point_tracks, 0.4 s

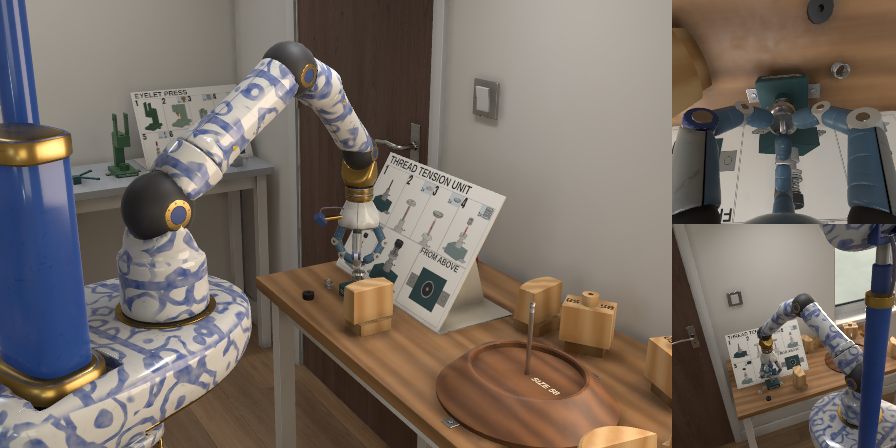R 49 88 1735, 0 95 32, 11 -32 94, 23, tips 0 -21 132, 17 8 132, -17 9 132. Base. Camera 719, 0 -95 -32
0: (358.1, 210.8, 1.696)
1: (356.6, 267.3, 1.714)
2: (358.2, 260.0, 1.755)
3: (0.000, -0.021, 0.132)
4: (0.017, 0.008, 0.132)
5: (-0.017, 0.009, 0.132)
base: (0.000, 0.000, 0.000)

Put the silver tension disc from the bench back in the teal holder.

0: (358.0, 215.0, 1.699)
1: (356.8, 269.9, 1.724)
2: (357.9, 265.1, 1.751)
3: (0.000, -0.018, 0.130)
4: (0.014, 0.006, 0.130)
5: (-0.014, 0.006, 0.130)
